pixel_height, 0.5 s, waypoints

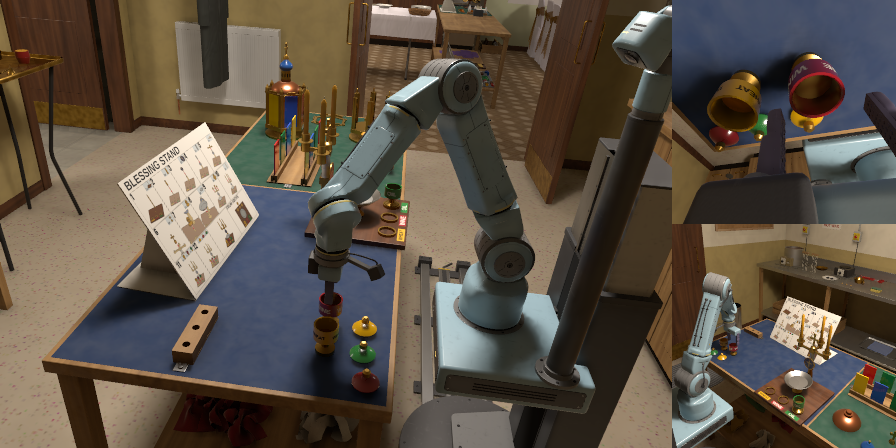R 23 636 858, 0 100 0, 14 0 99, 64. Base. Camera 731, 3 48 88, 100 -6 0

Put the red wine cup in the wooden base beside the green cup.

R328311051 B500500500
